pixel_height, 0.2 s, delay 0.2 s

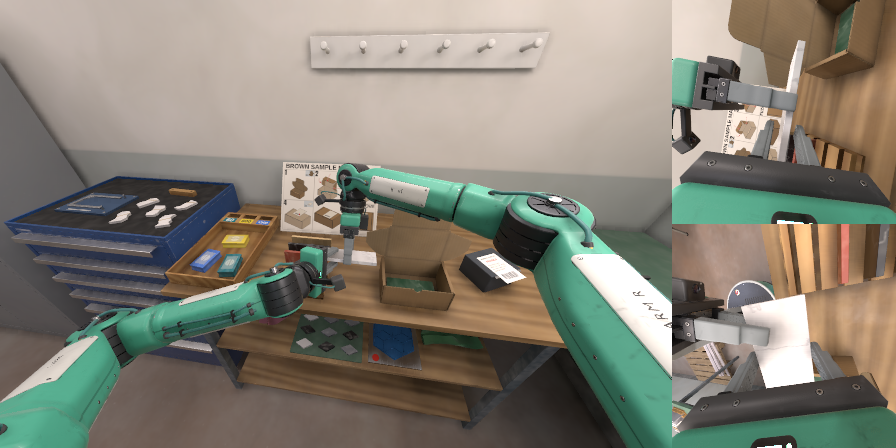R 36 420 468, -5 94 -34, 14 34 93, 75. L -8 418 452, 46 33 82, -5 94 -34, 30. Base. Camera 593, 0 56 83, 100 0 0

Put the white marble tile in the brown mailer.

R365254173501500500490 L321255173496500501500
